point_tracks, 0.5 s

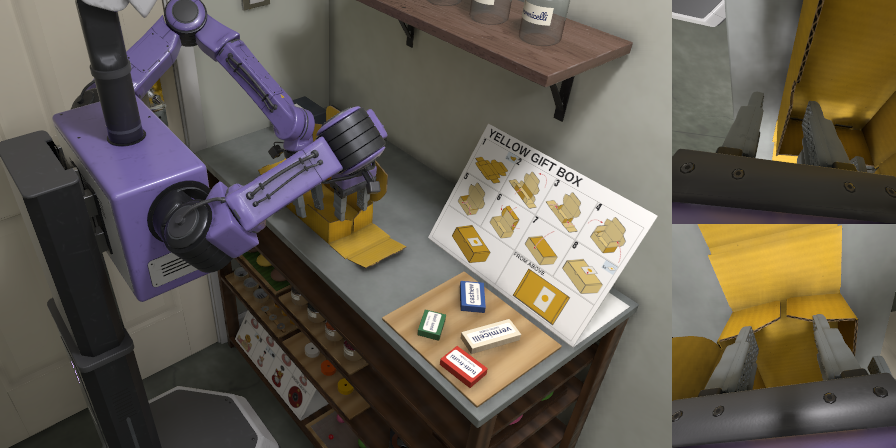R 35 -36 1508, -5 73 68, -80 37 -46, 56. L -62 -39 1523, 15 89 44, 81 -37 46, 40. Base. Camera 980, 1 -78 -62
0: (353.5, 167.7, 1.426)
1: (362.5, 202.2, 1.525)
2: (337.1, 213.8, 1.490)
10: (299.9, 160.0, 1.470)
11: (319.2, 202.3, 1.537)
12: (298.3, 211.4, 1.509)
base: (0.000, 0.000, 0.000)

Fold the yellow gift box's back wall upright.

0: (354.6, 171.4, 1.433)
1: (363.3, 205.8, 1.532)
2: (337.8, 217.4, 1.496)
10: (292.6, 132.8, 1.482)
11: (309.8, 174.7, 1.557)
12: (293.2, 184.8, 1.518)
